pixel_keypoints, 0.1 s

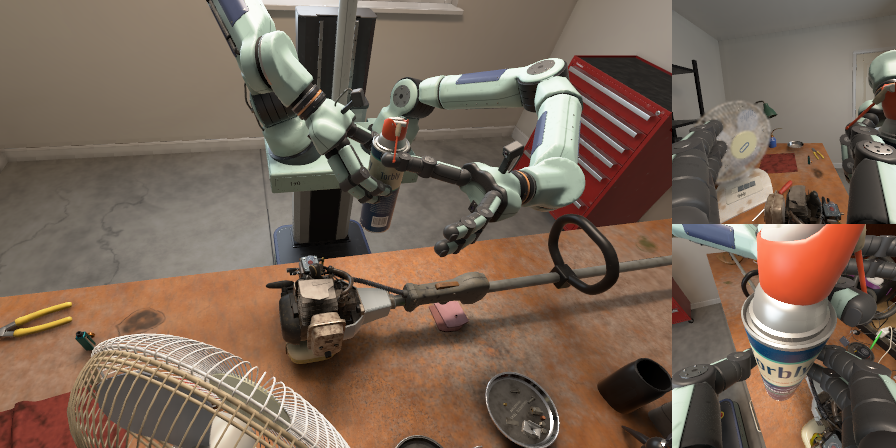R 86 -87 678, 70 64 31, -31 66 -68, 58, tips 0 -42 176, 15 39 178, -15 40 178. L 124 -42 530, -92 10 -37, -33 -69 64, 152, tips 0 93 176, 15 -91 178, -15 -91 178. Camera 756, 8 -70 -71

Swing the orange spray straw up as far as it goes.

R501362500547416493540445508t500523494i500481496m500480496 L649441462558397462617512454t500499500i500500500m500500500
